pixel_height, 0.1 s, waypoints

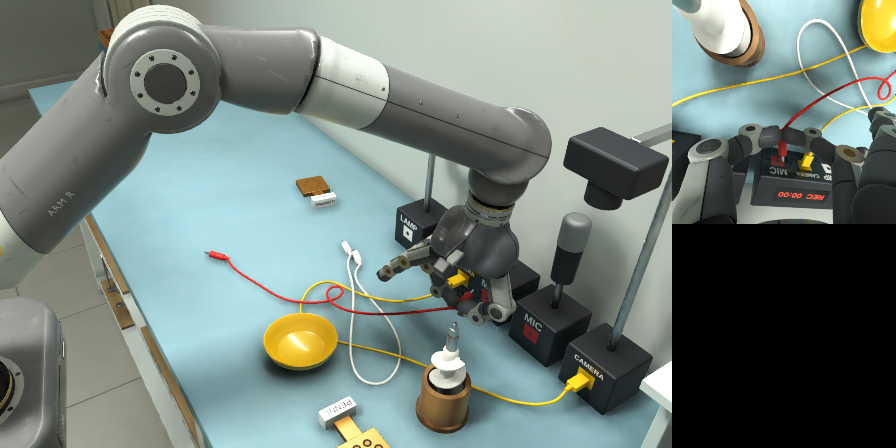R 176 607 659, -10 99 8, -72 -12 68, 0, tips 0 -15 158, 30 113 166, 0 8 160, -30 113 166. Base. Camera 689, 0 57 82, 100 0 0

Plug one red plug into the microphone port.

R473315078500503499500t500503498i500500500m500495497r500499501 B500500500
